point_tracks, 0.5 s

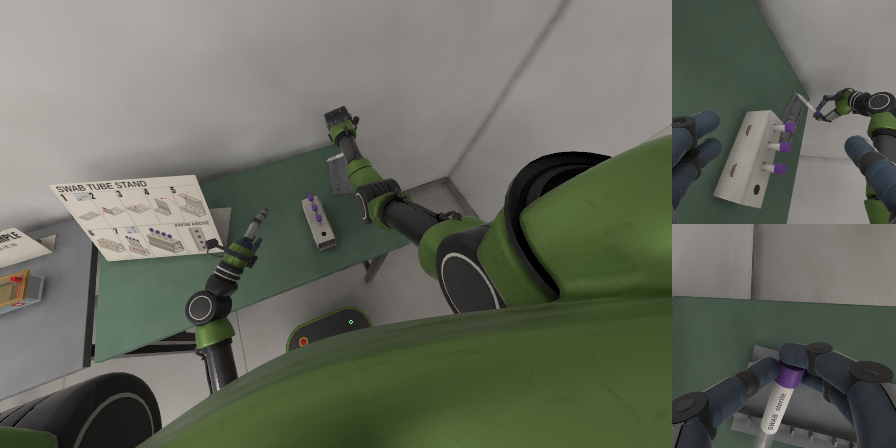R 58 -317 998, 38 33 87, 47 74 -48, 6, tips 0 -12 143, 12 5 143, -12 18 147. L -219 10 673, 17 -58 80, 42 -69 -59, 93, tips 0 56 146, 12 -55 146, -12 -54 147. Base. Camera 831, 0 -45 -89
0: (338.2, 129.4, 0.894)
1: (347.1, 146.5, 1.004)
2: (350.2, 150.2, 0.991)
3: (0.000, -0.012, 0.143)
4: (0.012, 0.005, 0.143)
5: (-0.012, 0.018, 0.147)
10: (237.4, 255.5, 0.577)
11: (263.3, 212.5, 0.639)
12: (254.1, 239.3, 0.706)
13: (0.000, 0.056, 0.146)
14: (0.012, -0.055, 0.146)
15: (-0.012, -0.054, 0.147)
base: (0.000, 0.000, 0.000)

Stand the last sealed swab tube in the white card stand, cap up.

0: (333.4, 150.7, 0.796)
1: (343.9, 154.2, 0.908)
2: (348.0, 156.7, 0.903)
3: (0.000, -0.010, 0.143)
4: (0.012, 0.008, 0.145)
5: (-0.012, 0.008, 0.144)
10: (237.3, 255.9, 0.576)
11: (263.2, 212.7, 0.639)
12: (254.0, 239.5, 0.705)
